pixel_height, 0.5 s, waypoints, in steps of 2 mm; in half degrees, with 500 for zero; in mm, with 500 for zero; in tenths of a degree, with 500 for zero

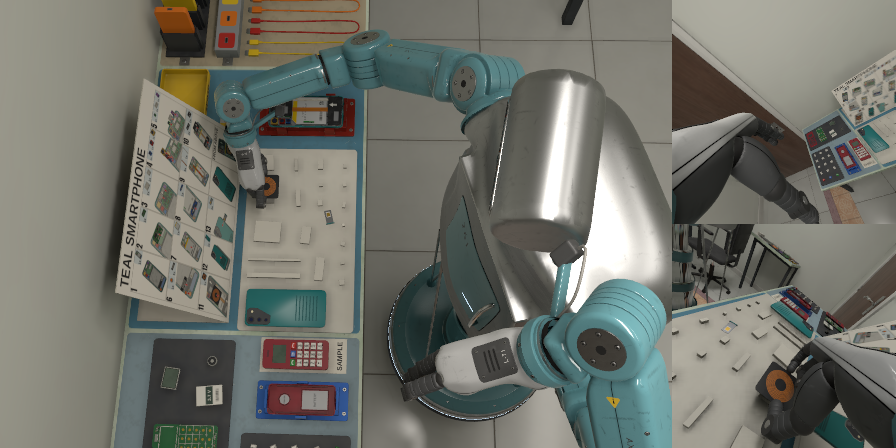R -205 1437 565, 13 99 0, 2 0 -100, 29, tips 16 17 107, 16 78 108, 6 44 65. L 110 813 99, 0 100 0, 97 0 24, 96, tips 15 12 123, 21 -106 124, 4 -106 125. Base. Camera 2296, -3 95 32, 100 4 0

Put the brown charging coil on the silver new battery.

R297119438500501498485t500504499i501495499m500500500 L462369742 B500500500
